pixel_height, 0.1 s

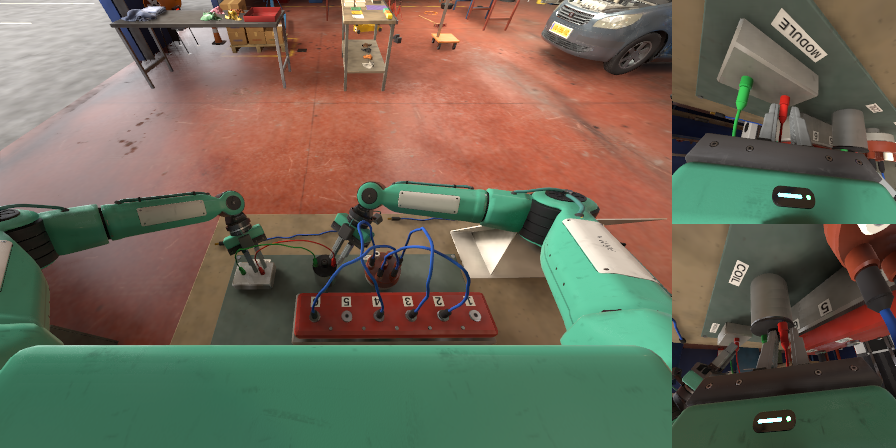R 3 581 317, -45 76 -47, 72 0 -69, 17. L -238 634 315, 33 77 -55, 86 0 51, 17. Base. Head 0 53. Camera 711, 0 80 60, 100 0 0

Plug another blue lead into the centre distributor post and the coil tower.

R339252142501500500508 L256261089500500500508 B500500500
